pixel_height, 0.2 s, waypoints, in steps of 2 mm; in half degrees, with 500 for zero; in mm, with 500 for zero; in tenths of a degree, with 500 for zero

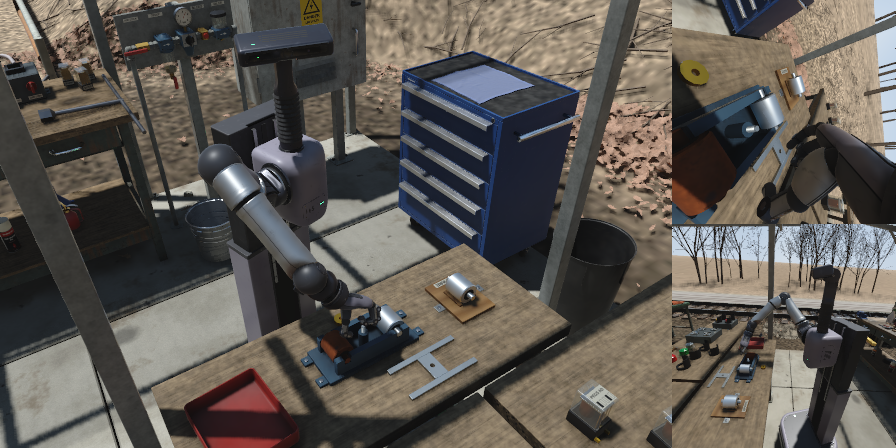R 20 903 826, 16 94 -31, 85 2 52, 34, tips 13 7 93, 12 71 93, 5 37 62, -9 34 55. Base. Camera 1870, -3 59 81, 100 4 0

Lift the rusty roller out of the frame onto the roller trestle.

R338329483500500501501i501500500m500500500r500500500
